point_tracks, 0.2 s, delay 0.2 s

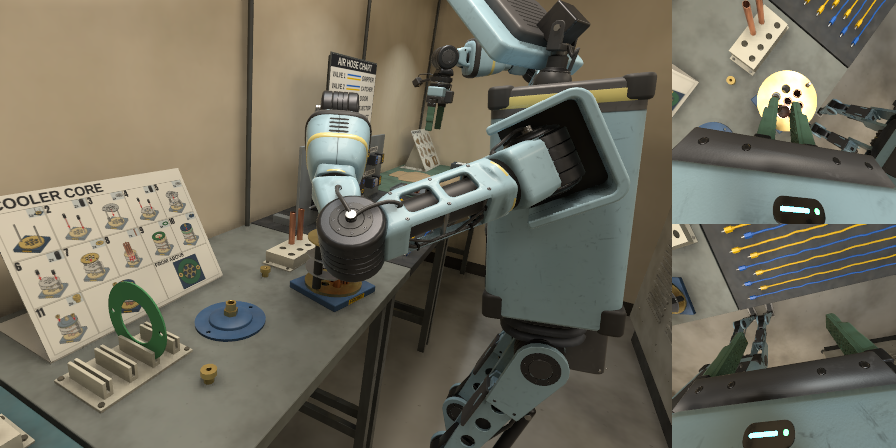R 320 -321 1296, -9 94 32, 46 -25 85, 110. L -5 -83 915, -6 65 76, 99 10 -1, 18. Base. Camera 493, 9 -94 -32
0: (438.9, 86.8, 1.257)
1: (427.5, 126.1, 1.240)
2: (437.2, 124.5, 1.351)
10: (335.8, 145.9, 0.824)
11: (340.9, 188.0, 0.915)
12: (324.7, 186.3, 0.915)
base: (0.000, 0.000, 0.000)

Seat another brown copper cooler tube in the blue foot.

0: (438.9, 86.8, 1.257)
1: (427.4, 126.1, 1.240)
2: (437.1, 124.6, 1.351)
10: (335.5, 149.7, 0.826)
11: (338.5, 191.1, 0.917)
12: (326.3, 189.8, 0.917)
